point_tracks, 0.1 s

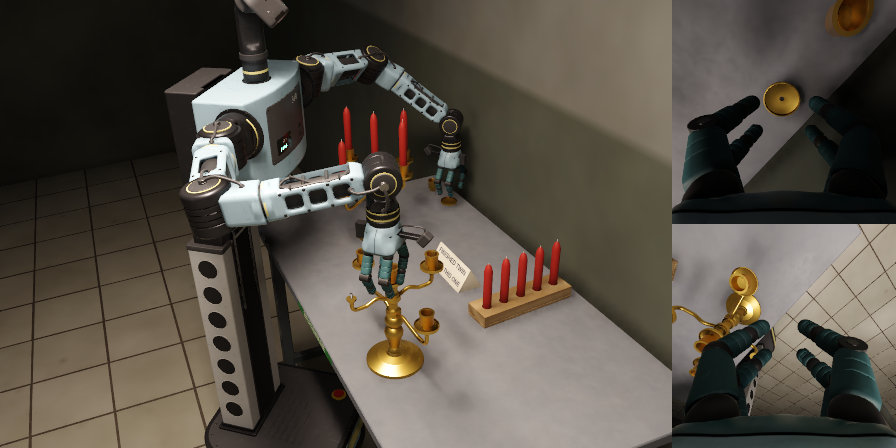R 93 109 1285, 7 86 50, -45 47 -76, 28, tips 19 -22 131, 19 22 131, -19 22 131, -19 -23 131. L 362 -115 2191, 7 87 50, 58 -44 69, 50, tips 19 33 131, 19 -33 131, -19 -33 131, -19 33 131. Base. Camera 1828, -7 -87 -50
0: (382.6, 226.1, 1.225)
1: (390.0, 275.0, 1.303)
2: (379.7, 288.9, 1.267)
3: (0.019, -0.022, 0.131)
4: (0.019, 0.022, 0.131)
5: (-0.019, 0.022, 0.131)
6: (-0.019, -0.023, 0.131)
10: (450.0, 152.0, 2.132)
11: (454.6, 182.3, 2.215)
12: (444.2, 191.2, 2.167)
13: (0.019, 0.033, 0.131)
14: (0.019, -0.033, 0.131)
15: (-0.019, -0.033, 0.131)
16: (-0.019, 0.033, 0.131)
base: (0.000, 0.000, 0.000)

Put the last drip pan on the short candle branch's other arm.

0: (382.7, 226.3, 1.225)
1: (390.1, 275.1, 1.303)
2: (379.8, 289.1, 1.267)
4: (0.019, 0.023, 0.131)
10: (450.2, 152.1, 2.130)
11: (454.8, 182.4, 2.214)
12: (444.5, 191.4, 2.165)
13: (0.018, 0.034, 0.131)
